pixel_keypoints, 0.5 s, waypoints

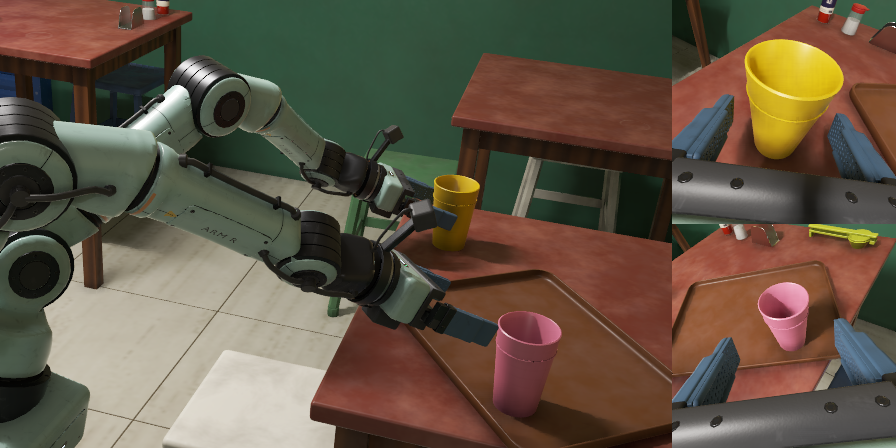R 143 99 1023, 77 33 55, 41 42 -81, 94. L 178 -28 1515, 89 32 31, 15 43 -89, 94. Camera 682, 8 -90 -43

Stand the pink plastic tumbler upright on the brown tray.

R545580500 L511363467573441472558403474
